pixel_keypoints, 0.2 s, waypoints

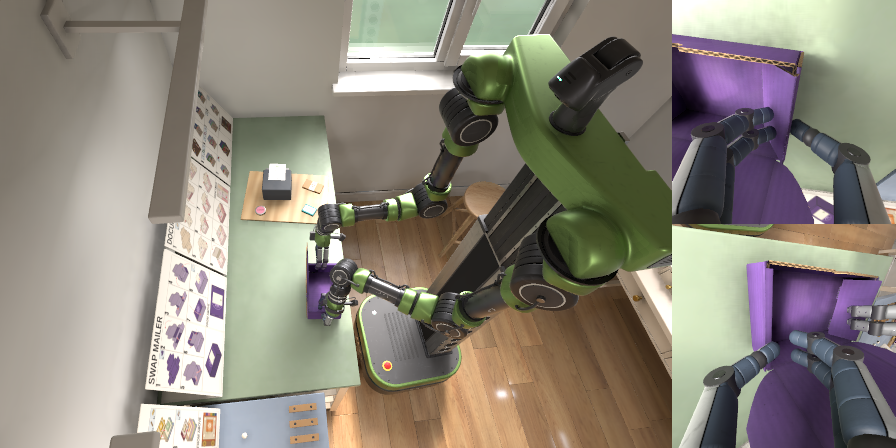R -62 148 1442, -11 90 42, 23 43 -87, 10, tips 0 -13 144, 12 15 147, -12 15 147. L -44 311 1363, -32 42 85, 2 90 -44, 14, tips 0 14 141, 12 -19 143, -12 -15 144. Base. Camera 1387, 6 -52 -85

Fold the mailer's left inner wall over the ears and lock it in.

R486518507482553518484567496t500465505i500500500m500500500 L499609515484632505484624503t500488497i500505500m500510498 B500500500
